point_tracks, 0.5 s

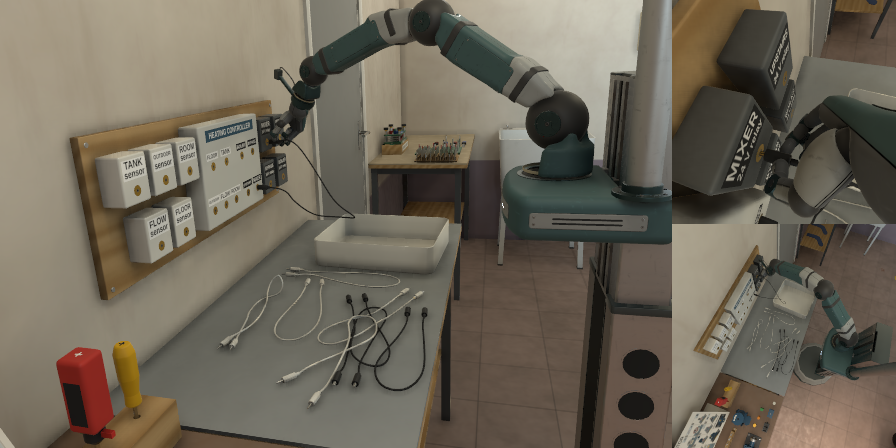R -173 -225 1502, -67 75 1, 28 25 93, 2, tips 18 34 106, 18 58 108, 7 45 63. Base. Camera 566, -5 -96 -28
0: (301.7, 111.0, 1.502)
1: (271.7, 141.5, 1.492)
2: (274.8, 144.5, 1.513)
3: (0.018, 0.034, 0.106)
4: (0.018, 0.058, 0.108)
5: (0.007, 0.045, 0.063)
base: (0.000, 0.000, 0.000)

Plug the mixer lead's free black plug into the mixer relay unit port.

0: (301.3, 111.0, 1.502)
1: (271.5, 141.7, 1.493)
2: (274.3, 144.4, 1.512)
3: (0.018, 0.041, 0.102)
4: (0.020, 0.049, 0.103)
